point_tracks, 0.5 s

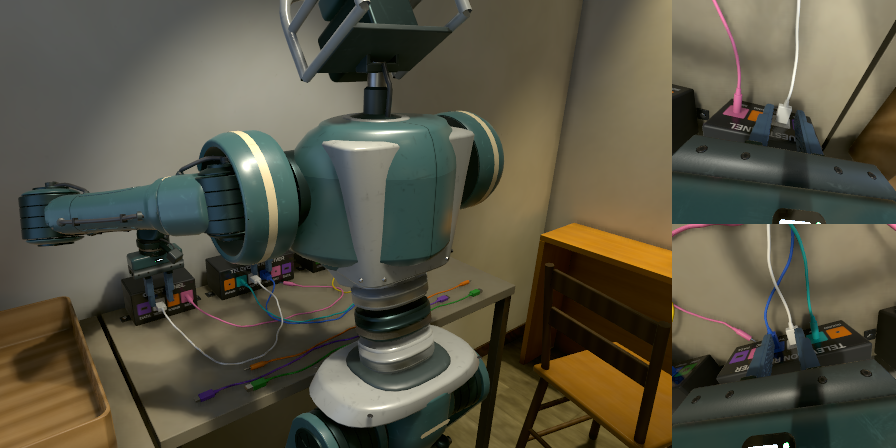R -195 115 1231, -1 94 34, -85 18 -50, 30. L -409 173 1096, -1 94 35, -79 21 -57, 30. Base. Camera 609, 1 -94 -34
0: (258.3, 224.0, 1.190)
1: (269.2, 264.9, 1.243)
2: (251.6, 269.2, 1.218)
10: (153.5, 250.0, 1.054)
11: (149.1, 300.4, 1.082)
12: (170.6, 294.1, 1.110)
base: (0.000, 0.000, 0.000)

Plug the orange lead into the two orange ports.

0: (305.3, 219.9, 1.201)
1: (315.3, 261.7, 1.248)
2: (296.8, 263.5, 1.236)
10: (169.2, 249.3, 1.021)
11: (166.2, 302.6, 1.043)
12: (184.4, 293.7, 1.081)
